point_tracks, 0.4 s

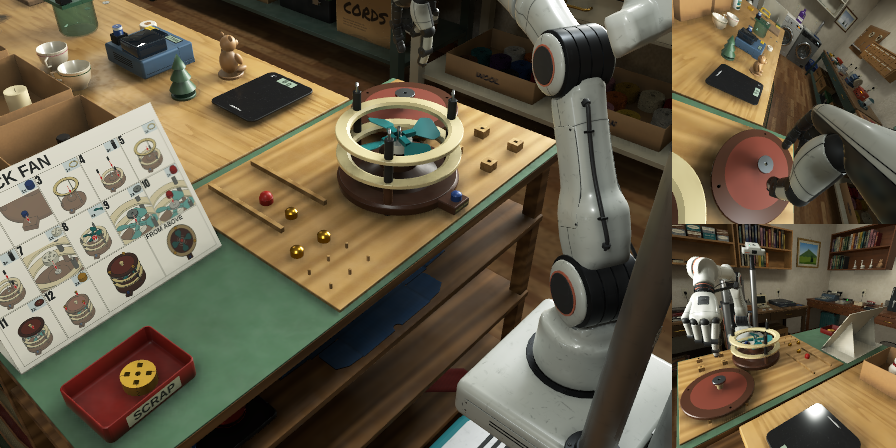R 171 -391 1596, 3 78 62, -50 -53 69, 37, tips 21 26 177, 21 107 178, 8 62 106, -14 57 94, -30 55 85. Base. Camera 883, -3 -78 -62
0: (412.7, -1.9, 1.521)
1: (417.9, 54.8, 1.576)
2: (403.3, 45.7, 1.616)
3: (0.021, 0.026, 0.177)
4: (0.021, 0.107, 0.178)
5: (0.008, 0.062, 0.106)
6: (-0.014, 0.057, 0.094)
7: (-0.030, 0.055, 0.085)
base: (0.000, 0.000, 0.000)

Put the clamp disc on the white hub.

0: (413.3, 12.7, 1.573)
1: (415.0, 67.7, 1.626)
2: (407.4, 56.9, 1.670)
4: (0.022, 0.108, 0.178)
5: (0.008, 0.062, 0.105)
7: (-0.030, 0.056, 0.085)
